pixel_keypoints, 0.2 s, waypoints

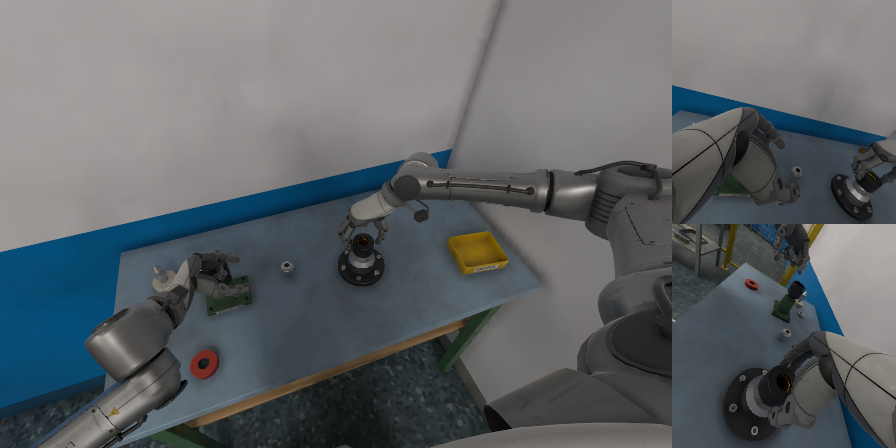R 72 46 805, 3 67 74, -100 5 -1, 58, tips 13 14 134, 25 88 135, 7 88 135, -11 43 70. L -199 100 644, 69 9 71, 50 65 -57, 37, tips 13 -14 134, 16 -88 135, 7 -47 80, -11 -43 71. Base. Head -20 48. Camera 738, 0 -67 -75

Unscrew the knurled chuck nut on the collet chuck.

R529477496539532485513521509t500501500m500500500r500500501 L341573500407584503398558498t500501500i500500500m500500500r501500500
